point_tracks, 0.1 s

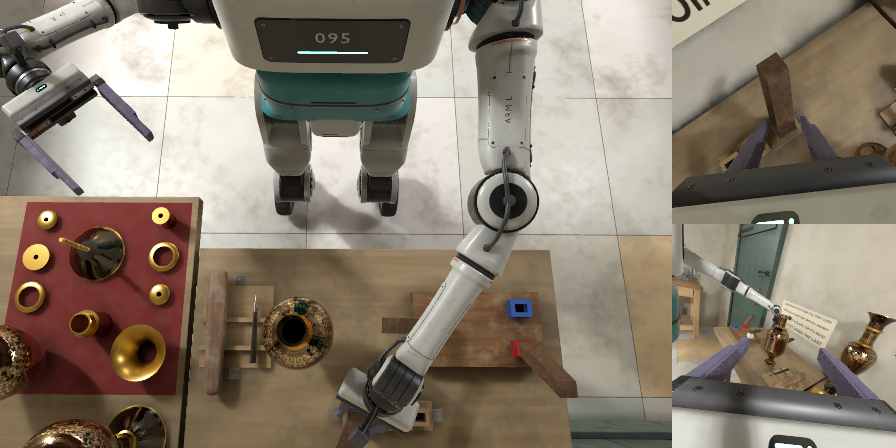R -363 -105 744, 73 68 -8, -67 67 -33, 128. L 43 376 888, -19 56 81, -89 -45 11, 60. Base. Camera 1007, 0 -25 -97
0: (59.6, 108.3, 0.753)
1: (146.9, 130.0, 0.768)
2: (71.0, 187.2, 0.719)
10: (373.1, 402.9, 0.791)
11: (339.0, 407.9, 0.892)
12: (375.8, 428.4, 0.884)
base: (0.000, 0.000, 0.000)

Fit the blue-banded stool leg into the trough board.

0: (59.7, 108.5, 0.753)
1: (147.0, 130.2, 0.768)
2: (71.2, 187.4, 0.719)
10: (373.1, 402.9, 0.791)
11: (348.1, 413.0, 0.890)
12: (366.4, 423.2, 0.886)
